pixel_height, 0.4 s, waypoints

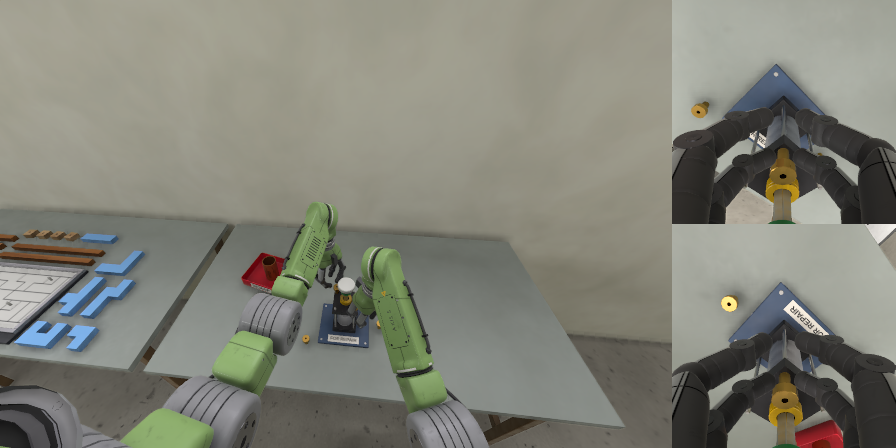R 84 670 378, -7 99 9, -77 0 -63, 17, tips 18 -16 146, 18 17 147, -18 16 147, -18 -15 146. L -21 670 506, 8 99 -9, 78 0 63, 16, tips 18 16 147, 18 -16 147, -18 -14 146, -18 16 146. Base. Camera 844, 0 64 76, 100 0 0

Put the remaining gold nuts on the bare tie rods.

R368314173500500500519t500489500i500511500m500511500r500488500 L324279172500499500519t500511500i500489500m500487501r500512500 B500500500
